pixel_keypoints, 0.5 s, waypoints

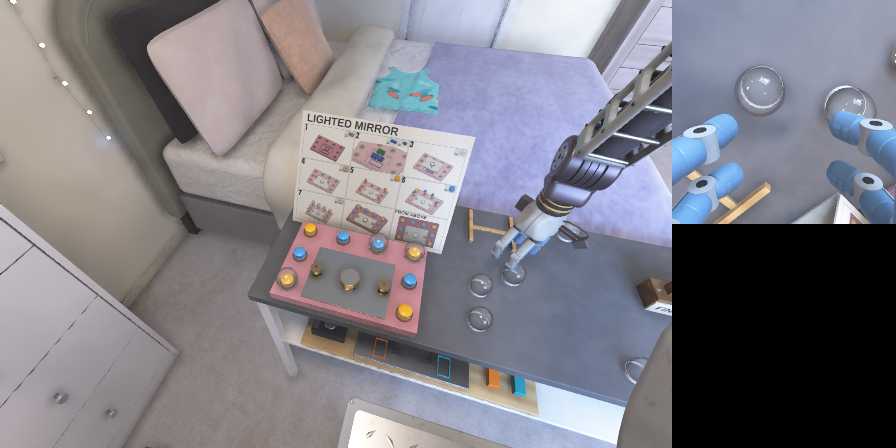R 405 62 689, -1 65 76, -84 41 -36, 57, tips 18 -37 146, 18 37 146, -18 37 146, -18 -37 147. Base. Camera 672, 0 -64 -76

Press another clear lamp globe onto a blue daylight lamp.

R713505534696541530673566529t500500500i500501500m500500499r500500499 B500500500
